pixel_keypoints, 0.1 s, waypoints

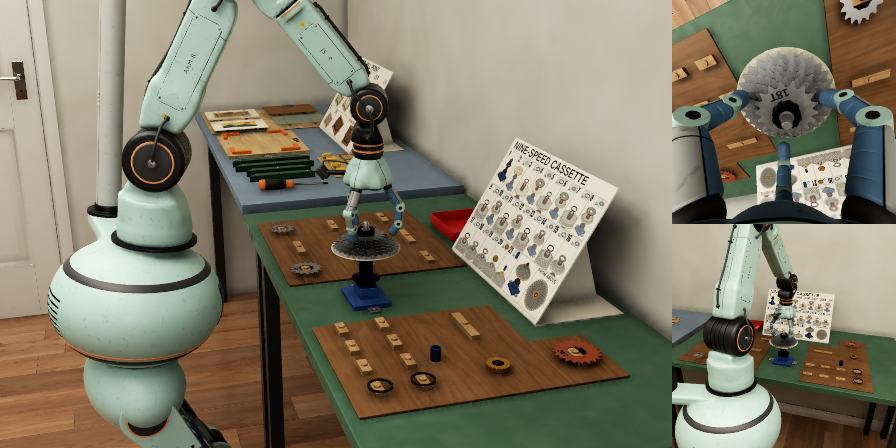R 62 8 1670, 0 94 34, 56 -28 78, 87, tips 0 -51 147, 45 26 146, -44 25 147. Base. Camera 718, -1 -94 -33

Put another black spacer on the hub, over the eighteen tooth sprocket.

R534393481521489487544473476t500512500i489494500m510494500 B501500500
